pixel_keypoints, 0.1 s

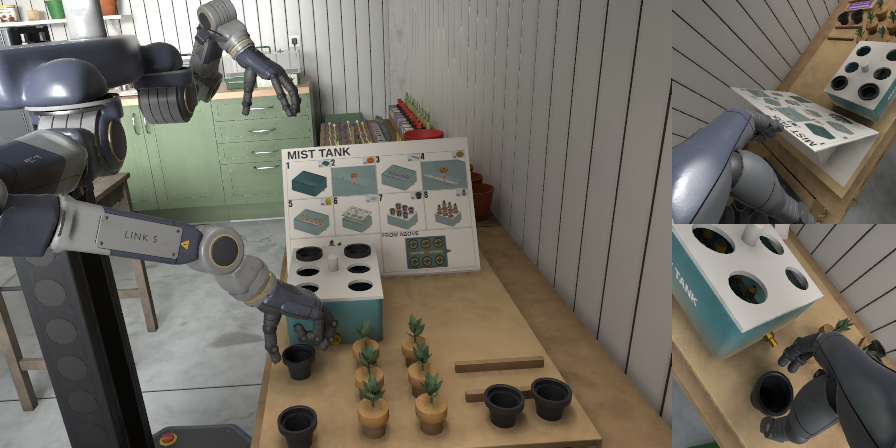R -59 198 865, 6 93 37, 90 -21 38, 62, tips 15 8 125, 24 85 125, 7 85 125, -10 41 66, -21 39 59. L -154 -256 1220, 6 93 36, -91 -9 40, 96, tips 15 12 123, 21 -106 124, 4 -106 125, -13 -107 122, -28 -104 102. Base. Camera 560, -6 -93 -37

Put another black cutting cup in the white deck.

R457591503445698508480681498t500511500i500488500m500488500r500500500l500501499 L425248500410330500454330500 B500500500
